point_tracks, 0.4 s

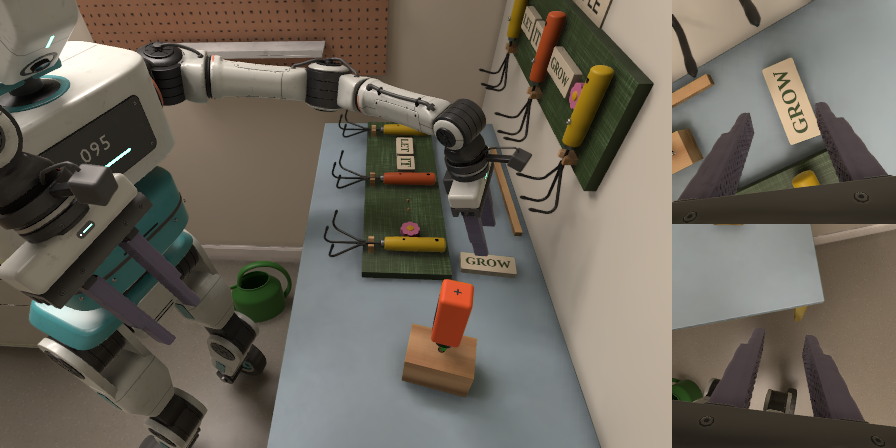R -190 107 482, 38 68 63, -38 74 -56, 40. L 288 21 797, 38 67 63, -39 74 -55, 65. Base. Camera 1545, -5 -70 -71
0: (96.8, 249.0, 0.407)
1: (188.1, 293.0, 0.499)
2: (157.4, 336.9, 0.465)
10: (473.2, 189.0, 0.721)
11: (479.3, 250.9, 0.774)
12: (487.6, 218.0, 0.820)
base: (0.000, 0.000, 0.000)

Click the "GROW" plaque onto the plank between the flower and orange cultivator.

0: (96.9, 249.0, 0.407)
1: (188.1, 292.9, 0.499)
2: (157.5, 336.8, 0.466)
10: (475.3, 207.3, 0.744)
11: (491.4, 266.5, 0.786)
12: (489.3, 234.1, 0.842)
